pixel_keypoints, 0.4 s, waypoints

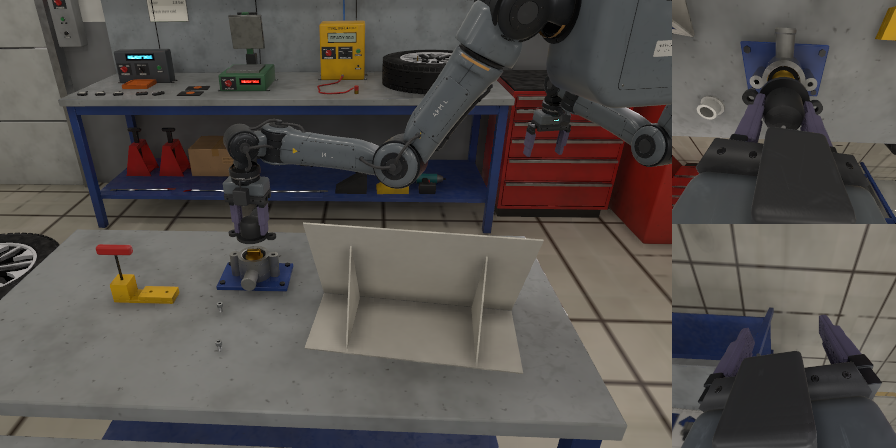R 635 -225 1547, -1 84 54, 99 -8 15, 94. L -199 8 1191, 2 88 47, -98 -8 19, 53. Base. Camera 1554, -2 -88 -47

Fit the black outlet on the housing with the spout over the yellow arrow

R714333500 L410445500403515495429514503 B500500500
